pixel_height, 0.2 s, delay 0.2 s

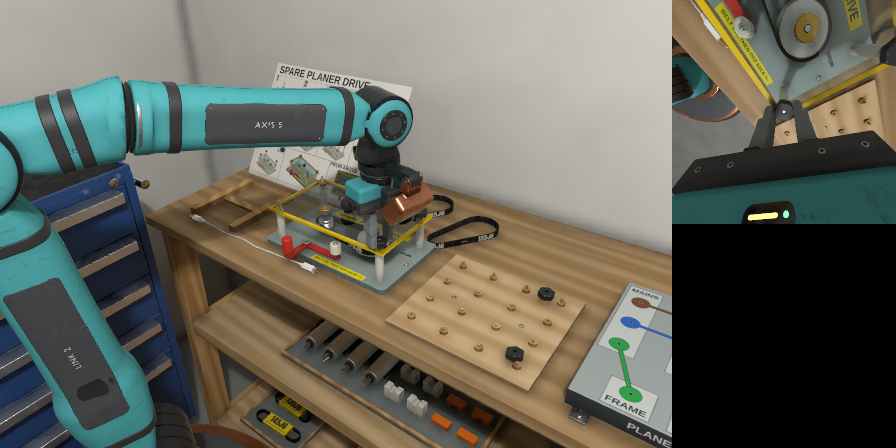R 55 509 798, 0 100 0, 84 0 54, 25. Camera 612, -2 51 86, 100 5 0

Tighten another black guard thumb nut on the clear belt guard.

R379236104500624500475
